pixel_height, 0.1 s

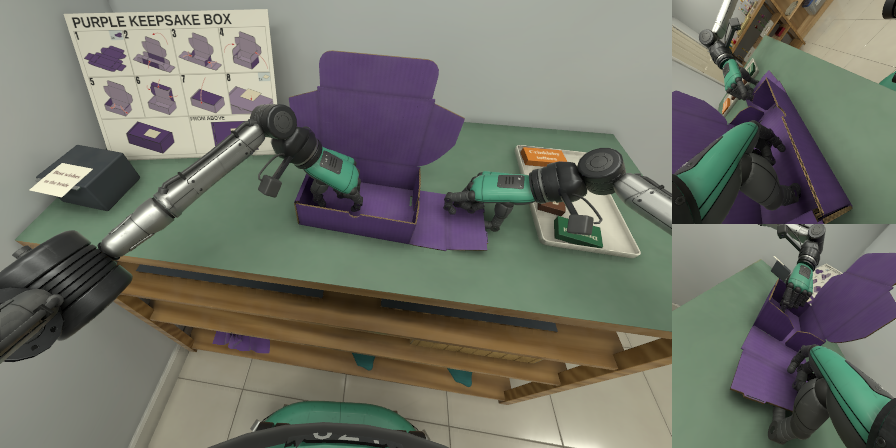R 263 468 370, -19 98 8, -90 -20 38, 32, tips 15 15 108, 16 79 108, 6 44 74, -10 40 66, -22 39 60. L 3 452 400, 1 98 19, -98 -3 18, 34, tips 15 -13 124, 15 -80 126, 6 -44 75, -10 -40 66, -21 -39 60. Base. Head 3 47. Camera 471, 0 79 61, 100 0 0

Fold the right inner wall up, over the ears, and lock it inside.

R463219002500500501501t501499501i500500500m500500500r500500500l500500500 L337210003499501504507t500500500i504486500m500500499r500500500l500501499 B500500500 E501500
